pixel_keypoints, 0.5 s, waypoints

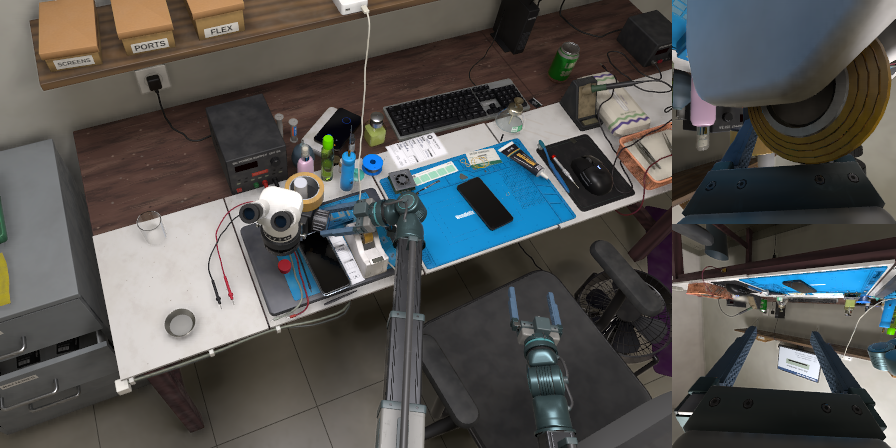R 463 170 1330, 13 -65 75, -99 -14 5, 80. L -23 -6 1488, -87 13 47, -13 87 -48, 61. Camera 2191, 3 -54 -84

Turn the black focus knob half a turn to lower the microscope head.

R699665500 L530476508487507495491483507
